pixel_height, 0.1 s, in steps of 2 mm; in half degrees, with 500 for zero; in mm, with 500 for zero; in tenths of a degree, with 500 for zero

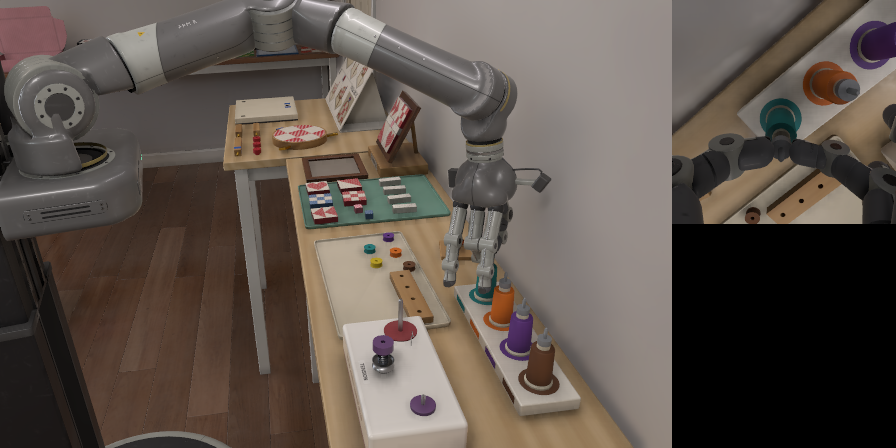R 246 523 886, 9 99 -10, -58 -2 -82, 11, tips 0 -20 158, 30 95 176, 0 14 160, -30 95 176. Base. Camera 1485, -2 46 89, 100 4 0

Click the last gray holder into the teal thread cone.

R488259476500500500489t500521488i500499500m500468477r500500500 B500500500
